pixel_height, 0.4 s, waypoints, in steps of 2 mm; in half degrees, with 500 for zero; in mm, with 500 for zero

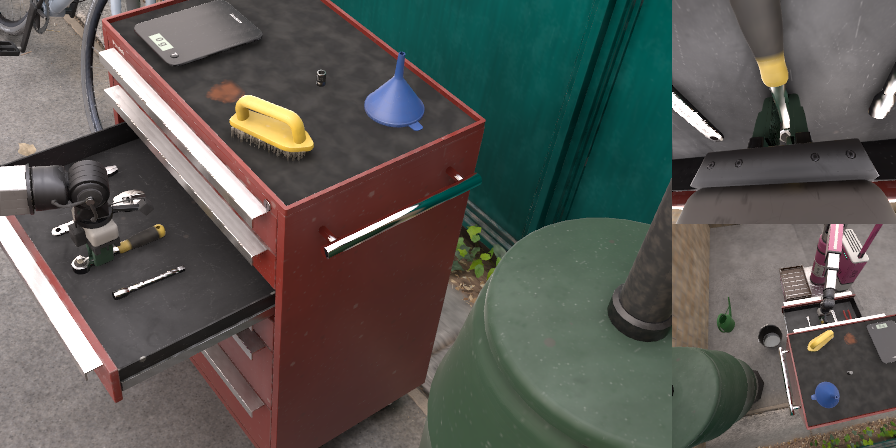R -378 1288 1203, 0 100 0, 60 0 -80, 15. Camera 1971, 5 70 71, 100 -7 0

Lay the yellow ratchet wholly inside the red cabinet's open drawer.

R100253342500500500524
